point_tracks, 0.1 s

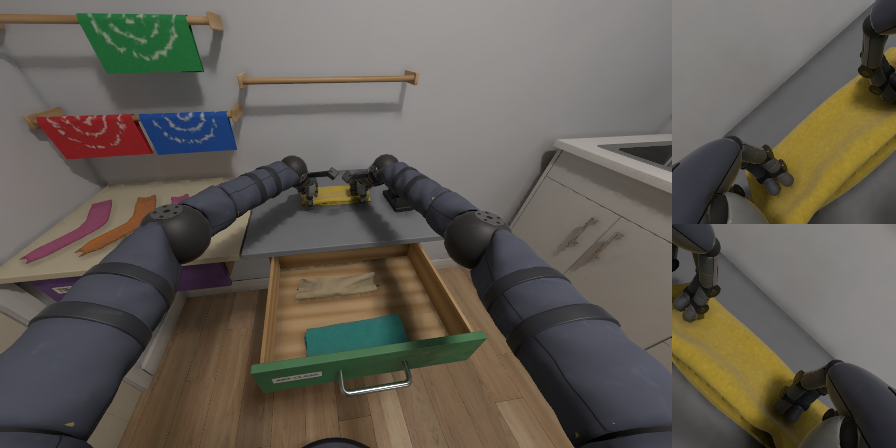R 78 -96 808, -5 65 76, -30 -73 61, 43, tips 15 18 124, 24 76 126, 6 76 126, -10 40 66, -21 39 60. L -84 -85 795, 4 68 73, -4 74 -68, 50, tips 15 -14 124, 24 -80 125, 6 -80 125, -10 -40 67, -22 -39 59. Base. Head 0 39. Camera 1255, 0 -78 -63
0: (361.4, 168.6, 0.717)
1: (359.8, 202.3, 0.789)
2: (353.6, 190.8, 0.827)
3: (0.015, 0.018, 0.124)
4: (0.024, 0.076, 0.126)
5: (0.006, 0.076, 0.126)
6: (-0.010, 0.040, 0.066)
7: (-0.021, 0.039, 0.060)
10: (306.9, 170.3, 0.707)
11: (310.3, 205.8, 0.771)
12: (312.5, 192.6, 0.819)
13: (0.015, -0.014, 0.124)
14: (0.024, -0.080, 0.125)
15: (0.006, -0.080, 0.125)
16: (-0.010, -0.040, 0.067)
17: (-0.022, -0.039, 0.059)
base: (0.000, 0.000, 0.000)
head: (-0.001, 0.681)

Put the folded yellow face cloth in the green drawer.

0: (362.1, 170.1, 0.710)
1: (360.5, 204.1, 0.781)
2: (354.2, 192.6, 0.819)
3: (0.015, 0.018, 0.125)
4: (0.024, 0.076, 0.125)
5: (0.006, 0.076, 0.125)
7: (-0.021, 0.039, 0.059)
10: (307.2, 171.8, 0.698)
11: (310.6, 207.6, 0.762)
12: (312.9, 194.3, 0.810)
15: (0.007, -0.079, 0.125)
16: (-0.010, -0.041, 0.066)
17: (-0.021, -0.039, 0.059)
head: (-0.002, 0.681)
